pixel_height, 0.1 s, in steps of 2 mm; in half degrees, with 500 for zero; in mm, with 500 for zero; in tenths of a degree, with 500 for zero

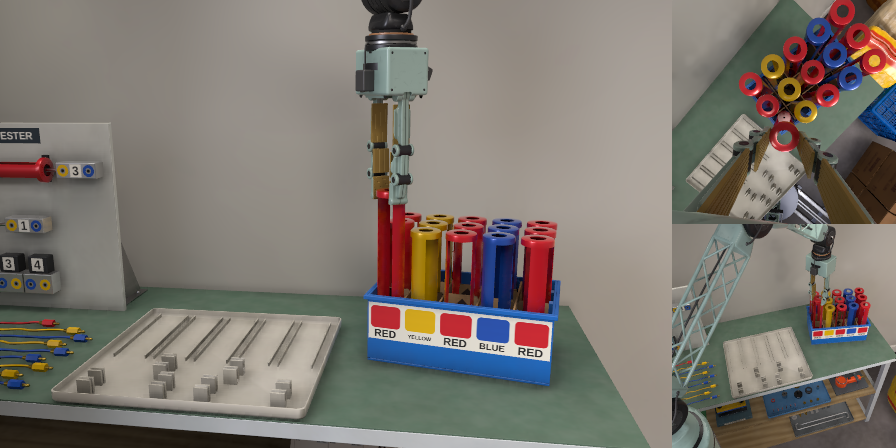R 93 184 1122, 0 100 0, 42 0 -91, 53. Base. Camera 1311, 0 22 98, 100 1 0

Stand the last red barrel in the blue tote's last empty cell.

R388209543500500500494 B500500500
